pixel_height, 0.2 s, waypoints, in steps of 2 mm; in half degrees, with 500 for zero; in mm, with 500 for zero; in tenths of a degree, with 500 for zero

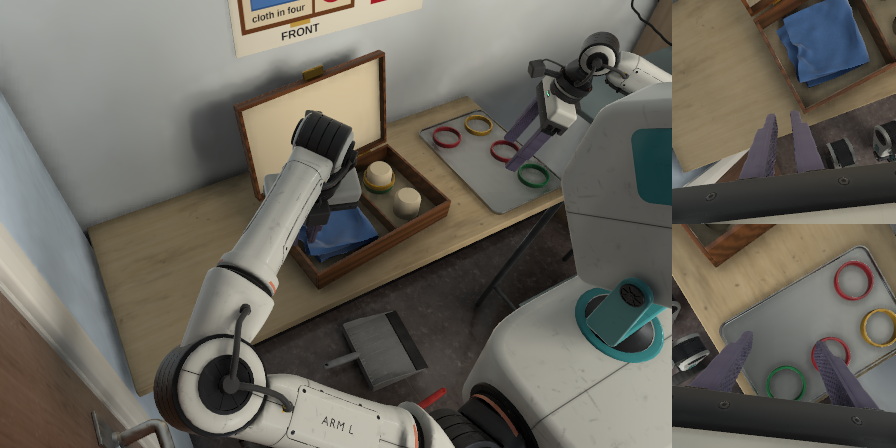R 397 741 824, -31 95 6, 18 0 98, 82. L -43 659 519, -14 97 21, 97 8 25, 19. Base. Camera 1652, 2 77 64, 100 -2 0

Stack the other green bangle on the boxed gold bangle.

R535158440499490499500 L301234497501500500500 B500500500
